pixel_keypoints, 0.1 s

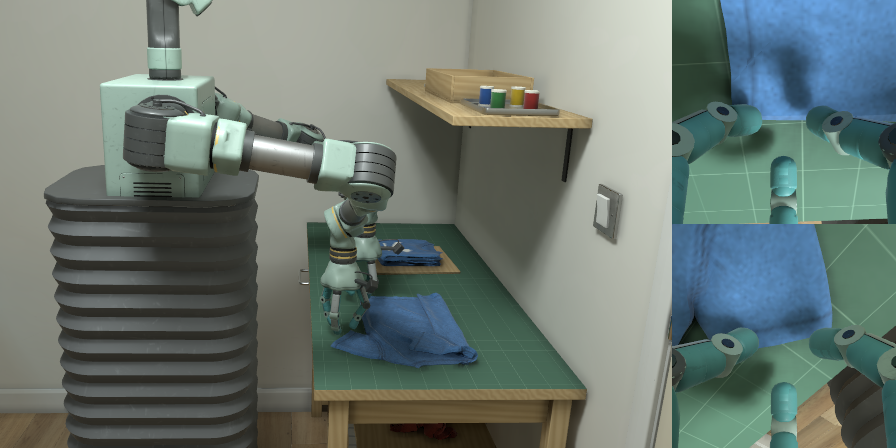R 11 222 1493, -3 96 27, -97 4 -22, 37, tips 0 -27 147, 23 13 147, -23 13 147. L 66 170 1713, -3 96 27, 50 25 -83, 33, tips 0 24 147, 21 -12 147, -21 -13 146. Base. Camera 672, 3 -96 -28

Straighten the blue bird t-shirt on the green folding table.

R506578501514652503494656500t500499500i501500500m500500500 L526536501531608499518596503t500500500i500499500m500499501 B500500500
